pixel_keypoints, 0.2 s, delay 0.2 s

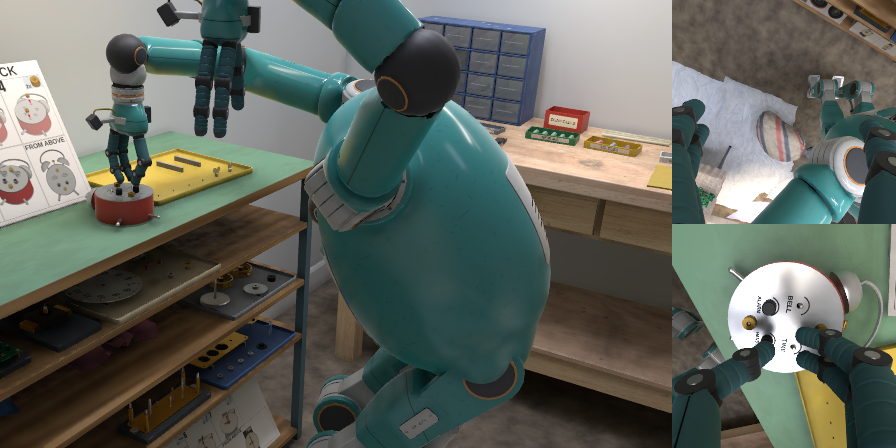R -396 -91 1519, -6 94 35, -73 -28 62, 17, tips 0 -16 144, 12 18 146, -12 18 146. L -142 -144 1005, -6 93 36, 11 -35 93, 126, tips 0 75 145, 12 -74 147, -12 -74 147. Base. Camera 559, 6 -93 -36

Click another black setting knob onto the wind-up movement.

R292339501301435501288426503t500494504i500500500m500500500 L388187500400313500372350500 B500500500
